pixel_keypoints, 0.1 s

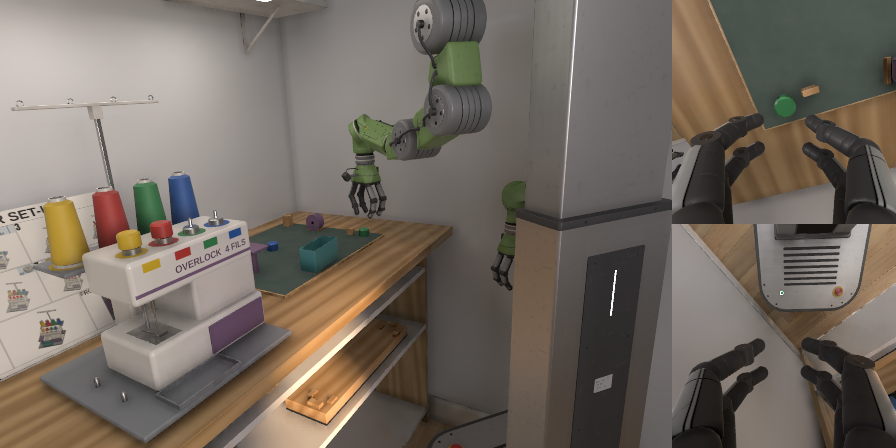R 516 168 1285, 7 96 27, -94 15 -29, 40, tips 18 -28 146, 18 28 147, -18 28 147, -18 -28 147. L 100 -41 1395, 7 96 27, -60 -18 78, 45, tips 18 31 146, 18 -31 147, -18 -31 146, -18 31 147. Base. Camera 1236, -7 -96 -27

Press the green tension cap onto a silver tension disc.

R677526500684582501666587499i500500500m500500500r500500500 L528425500525479498536483503t500500500i500500500m500500500r500500500 B500500500
